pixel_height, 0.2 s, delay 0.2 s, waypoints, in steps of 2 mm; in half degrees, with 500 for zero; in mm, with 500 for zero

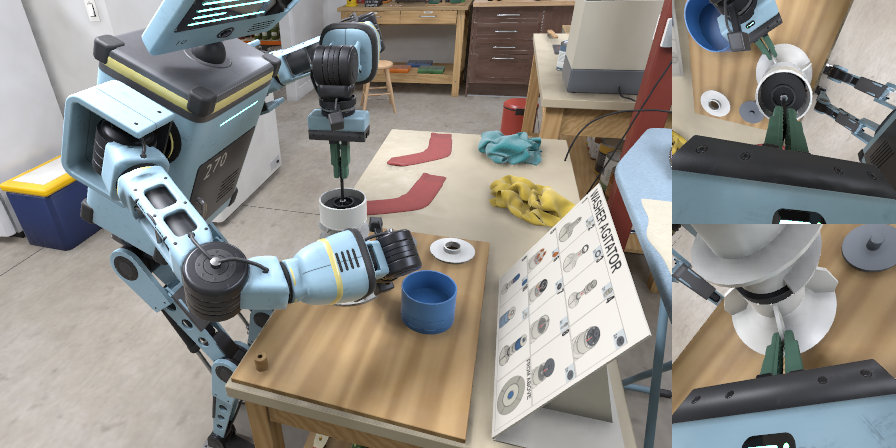R 24 623 796, -29 75 60, 90 0 43, 5. L -9 395 869, 0 100 0, -96 0 27, 5. Camera 1443, -3 51 86, 100 5 0

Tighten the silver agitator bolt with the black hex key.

R361281410501499501495 L341171523500605500495
